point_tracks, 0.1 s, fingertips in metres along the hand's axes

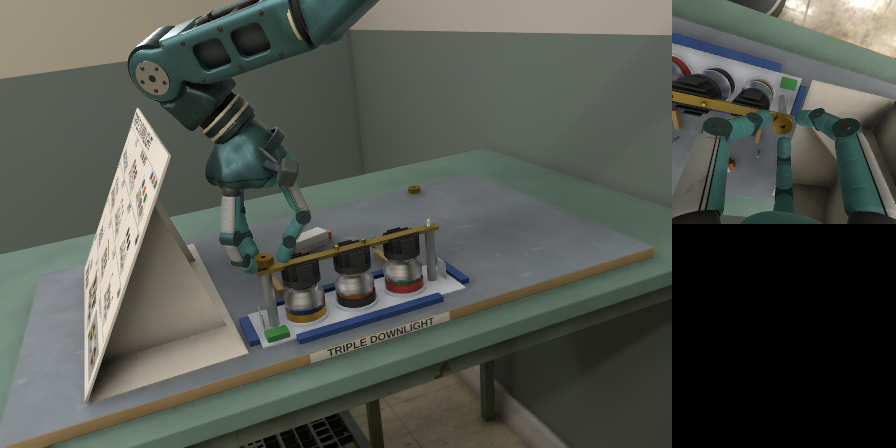R -92 36 716, 8 93 36, -99 11 -6, 34, tips 0 -26 153, 22 12 153, -21 12 153. Base. Camera 1219, -11 -93 -36
0: (246.6, 157.0, 0.673)
1: (281.7, 250.0, 0.718)
2: (237.5, 254.9, 0.714)
3 thumb: (0.000, -0.026, 0.153)
4 index: (0.022, 0.012, 0.153)
5 middle: (-0.021, 0.012, 0.153)
base: (0.000, 0.000, 0.000)

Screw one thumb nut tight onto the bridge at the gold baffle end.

0: (243.2, 157.5, 0.672)
1: (279.2, 246.0, 0.728)
2: (239.9, 259.5, 0.703)
3 thumb: (0.000, -0.025, 0.153)
4 index: (0.022, 0.013, 0.153)
5 middle: (-0.022, 0.012, 0.153)
